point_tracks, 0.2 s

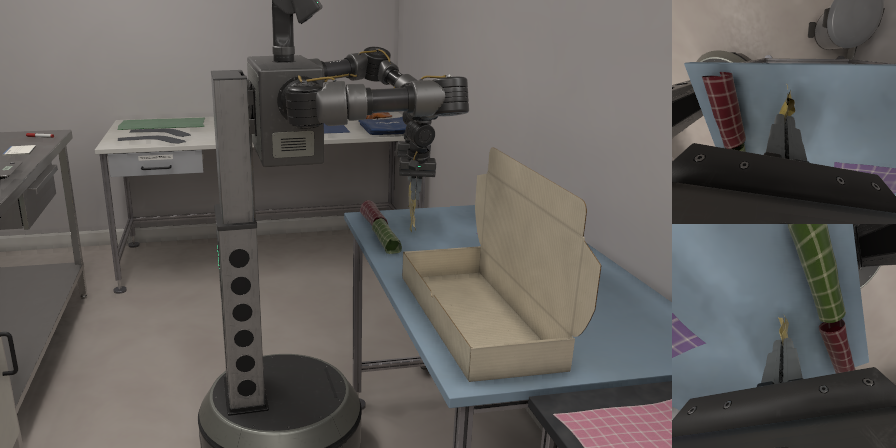R 252 -91 2136, -2 90 44, -100 -4 4, 2. L 264 -163 2339, -4 96 27, 100 5 -4, 2. Base. Camera 776, -1 -94 -34
0: (417.1, 158.8, 2.083)
1: (417.7, 194.5, 2.135)
2: (410.8, 194.2, 2.136)
10: (413.4, 141.8, 2.306)
11: (414.1, 176.2, 2.338)
12: (407.8, 175.9, 2.339)
base: (0.000, 0.000, 0.000)

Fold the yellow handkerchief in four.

0: (407.7, 158.6, 2.079)
1: (408.6, 194.5, 2.130)
2: (401.3, 194.0, 2.132)
10: (409.1, 141.4, 2.300)
11: (409.5, 175.9, 2.332)
12: (402.9, 175.4, 2.334)
